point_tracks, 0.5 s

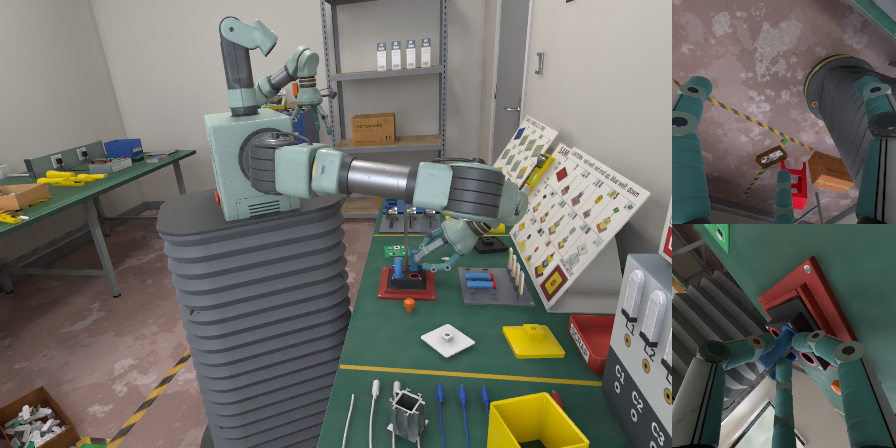R 214 89 1013, -69 55 47, 6 69 -72, 22, tips 0 -19 146, 16 9 146, -17 10 146. L -84 -339 1472, 8 93 37, 75 18 -63, 142, tips 0 82 147, 71 -41 147, -71 -41 147. Base. Camera 532, -8 -93 -37
0: (461.0, 232.4, 0.957)
1: (419.1, 252.3, 1.028)
2: (422.7, 265.0, 0.998)
3: (0.000, -0.019, 0.146)
4: (0.016, 0.009, 0.146)
5: (-0.017, 0.010, 0.146)
10: (308.1, 94.9, 1.428)
11: (328.3, 130.3, 1.420)
12: (296.2, 128.6, 1.523)
13: (0.000, 0.082, 0.147)
14: (0.071, -0.041, 0.147)
15: (-0.071, -0.041, 0.147)
base: (0.000, 0.000, 0.000)

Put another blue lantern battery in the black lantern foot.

0: (480.4, 216.7, 0.937)
1: (440.4, 243.0, 1.011)
2: (439.1, 250.1, 0.971)
3: (0.000, -0.020, 0.146)
4: (0.017, 0.010, 0.146)
5: (-0.018, 0.010, 0.146)
10: (308.1, 94.9, 1.427)
11: (328.3, 130.2, 1.420)
12: (296.2, 128.6, 1.523)
base: (0.000, 0.000, 0.001)
